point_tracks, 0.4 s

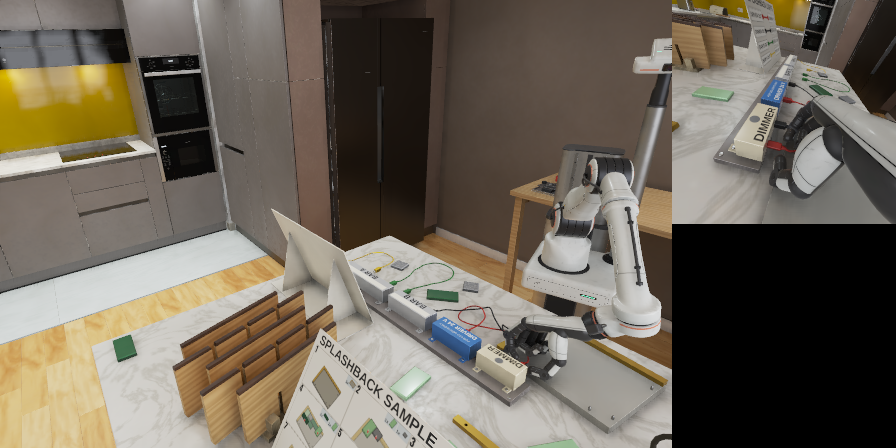R 474 365 1050, -38 89 25, -50 -42 76, 16, tips 25 40 156, 25 92 157, 9 62 104, -14 58 91, -30 55 83. Base. Camera 795, -4 -92 -40
0: (544.4, 327.0, 1.020)
1: (526.8, 370.9, 1.036)
2: (515.1, 361.3, 1.064)
3: (0.025, 0.040, 0.156)
4: (0.025, 0.092, 0.157)
5: (0.009, 0.062, 0.104)
6: (-0.014, 0.058, 0.091)
7: (-0.030, 0.055, 0.083)
base: (0.000, 0.000, 0.000)

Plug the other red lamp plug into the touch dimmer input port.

0: (546.3, 323.6, 1.018)
1: (528.7, 367.7, 1.034)
2: (516.7, 358.1, 1.062)
3: (0.024, 0.040, 0.154)
4: (0.024, 0.091, 0.157)
5: (0.009, 0.062, 0.105)
6: (-0.014, 0.057, 0.093)
7: (-0.030, 0.056, 0.084)
